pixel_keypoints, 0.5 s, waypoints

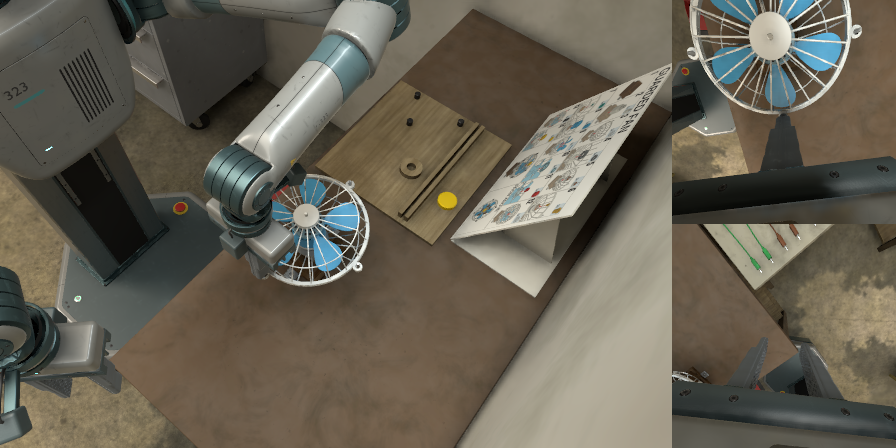R -316 205 694, -3 49 87, -100 7 -7, 51. L -125 74 892, -3 49 87, 77 57 -30, 0. Base. Camera 952, 3 -49 -87

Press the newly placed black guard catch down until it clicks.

R215700500283734500227742500 L421498483432558485424547485 B500500500
